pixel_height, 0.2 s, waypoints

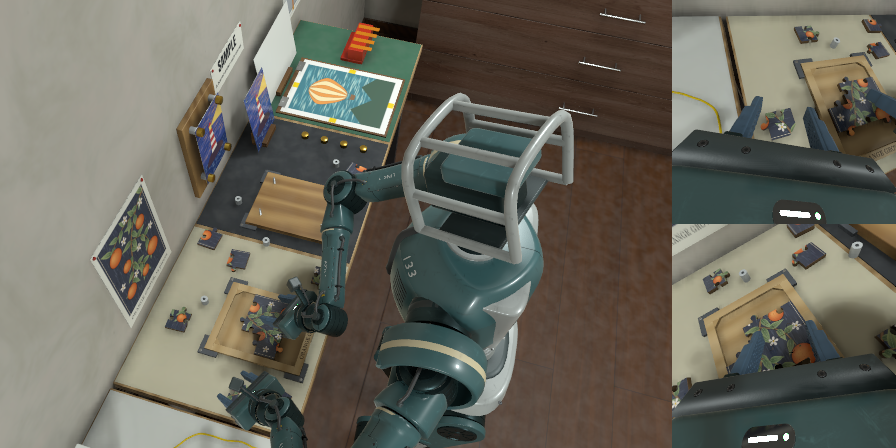R -123 1344 672, -63 64 44, 58 1 81, 58. L -197 1320 471, -57 64 51, 67 0 75, 58. Base. Camera 1391, 1 83 56, 100 -2 0

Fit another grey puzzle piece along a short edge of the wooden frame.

R282302050500525500500 L234386071 B500500500
